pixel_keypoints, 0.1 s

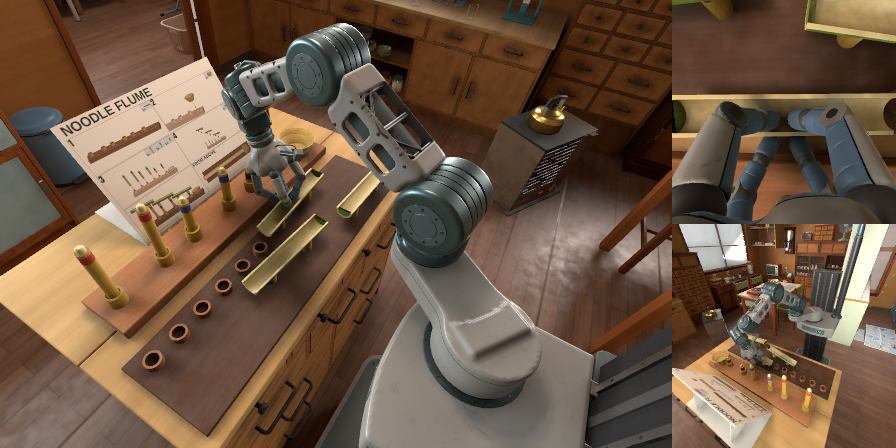R -129 -72 911, 24 72 65, -95 32 -1, 22, tips 0 -20 158, 20 0 158, 0 21 157, -21 0 158. Base. Camera 694, 6 -67 -74

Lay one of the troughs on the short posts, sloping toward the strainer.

R432398500455454500443460500t500505500i494500500m500495500r505500500 B500500500
